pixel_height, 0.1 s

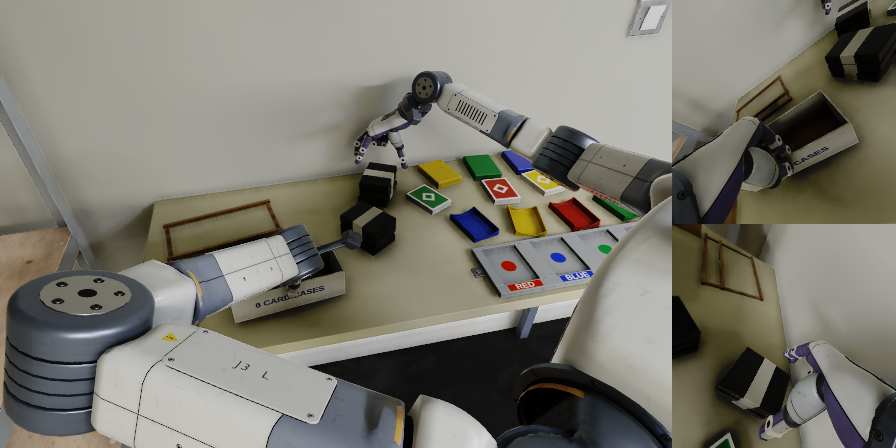R 93 587 967, 0 100 0, -95 0 31, 96, tips 15 -12 123, 24 106 124, 7 106 125, -10 40 66, -22 40 59. L -107 618 572, -2 100 5, 40 5 -91, 0, tips 14 -39 124, 22 -50 126, 6 -52 124, -10 -40 59, -21 -39 53. Base. Camera 671, -2 63 78, 100 3 0

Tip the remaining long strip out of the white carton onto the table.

R380160085t500500500i500500499m500500500r500500500l500500500 L287279076500500500500t504479491i498512494m499509495r500499498l500499499 B500500500
